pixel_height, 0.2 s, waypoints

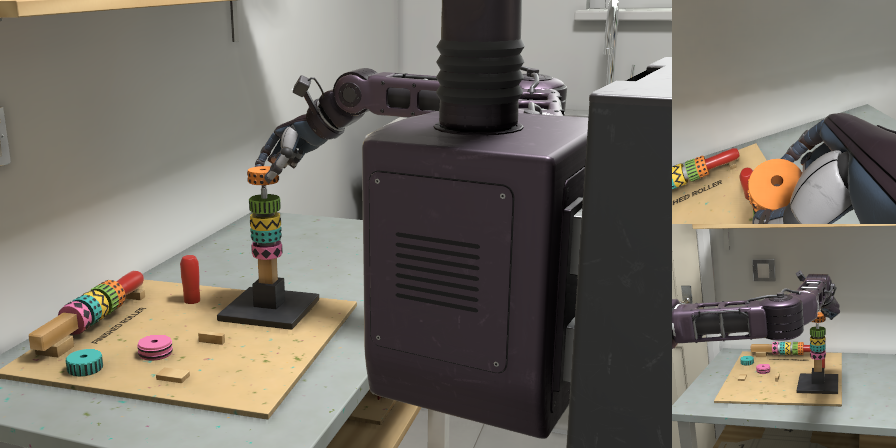R -119 296 1276, -59 77 -25, -39 0 92, 29, tips 12 11 104, 12 67 106, 5 38 52, -8 35 47, -18 35 43. Base. Camera 541, -1 29 96, 100 2 0

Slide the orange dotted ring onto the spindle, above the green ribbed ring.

R264182225500500500485t501514498i502485498m500500500r500500500l500500500 B500500500
